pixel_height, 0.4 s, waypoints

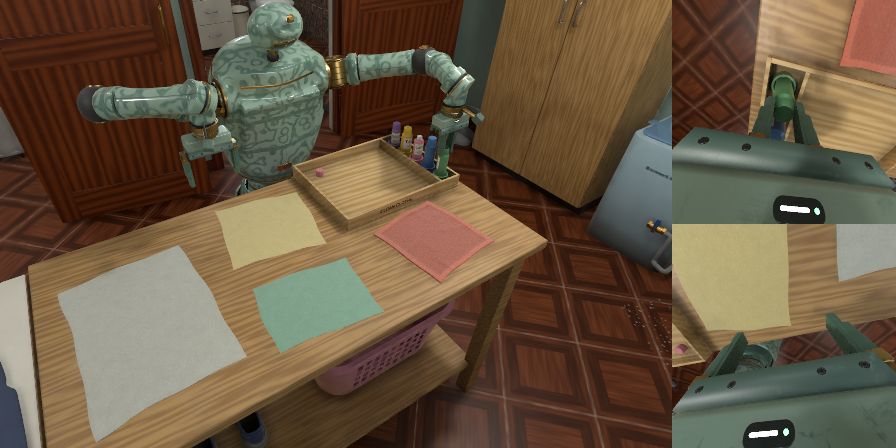R -316 615 933, 0 100 1, -85 0 -53, 110. L 342 669 1159, 1 100 -1, -84 0 -54, 26. Base. Camera 795, 0 64 77, 100 0 0

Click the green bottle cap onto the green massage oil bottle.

R213174180 L445147133500500500474 B500500500
